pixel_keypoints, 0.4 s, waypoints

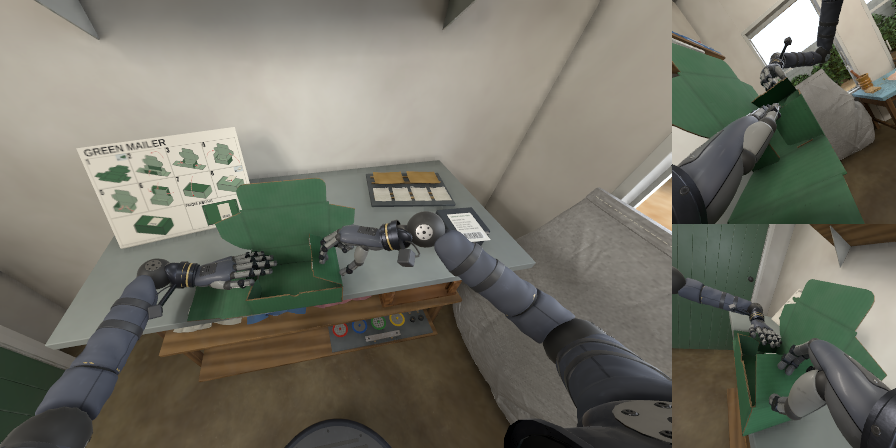R -4 96 581, -48 71 50, -82 -57 3, 38, tips 15 20 124, 23 74 125, 6 73 125, -10 40 67, -22 39 60. L -226 175 651, 61 54 58, -77 56 30, 28, tips 48 -106 74, 26 -144 97, 4 -153 102, -18 -145 98, -40 -124 84. Base. Camera 1427, 0 -71 -70

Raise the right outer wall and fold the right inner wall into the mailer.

R507506510508565534483556524t500500500i501501499m500500500r500500500l501500499 L379573528409612520424598520t506504505i500500500r500500500l497510510 B500500500
